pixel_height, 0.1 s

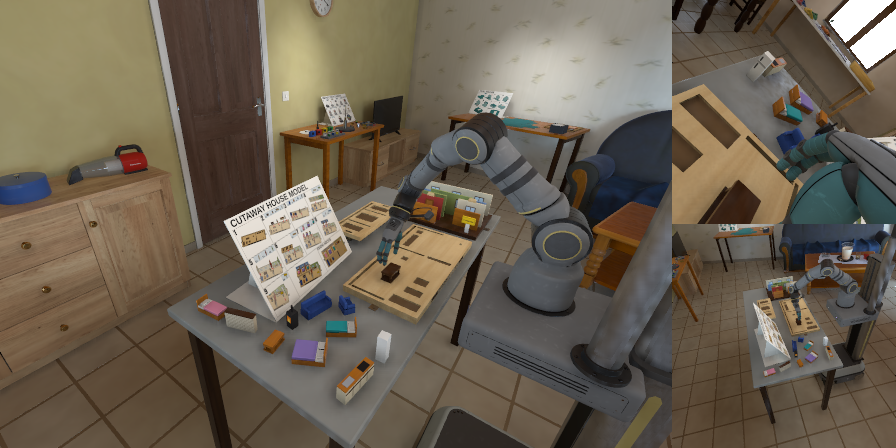R 174 550 865, -1 100 1, -63 0 -77, 61, tips 12 3 105, 20 76 106, 6 76 106. Base. Camera 637, 1 46 89, 100 -2 0

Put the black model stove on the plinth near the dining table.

R374254107500531500482t500510500i500491500m500489500 B500500500
